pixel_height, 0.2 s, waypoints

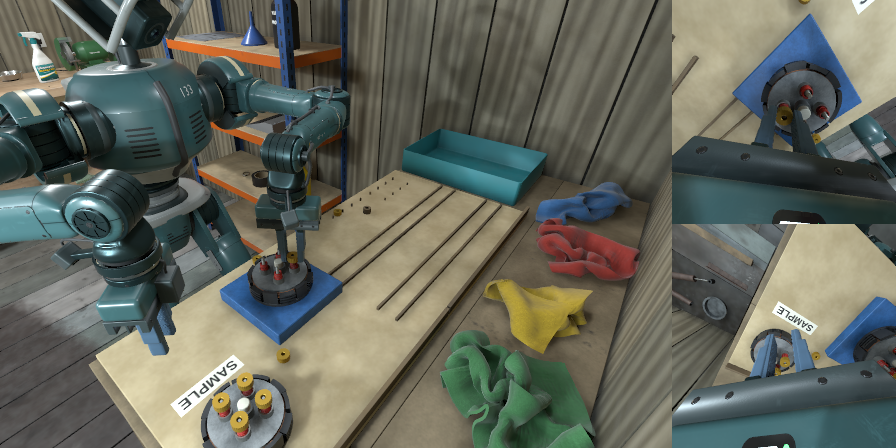R -241 404 328, -1 100 0, -8 0 100, 22. L -88 445 555, -1 100 -1, -100 -1 8, 21. Base. Camera 567, -1 56 83, 100 1 0

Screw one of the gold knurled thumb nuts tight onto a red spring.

R161336163500501498500 L292253122500502500479 B500500500
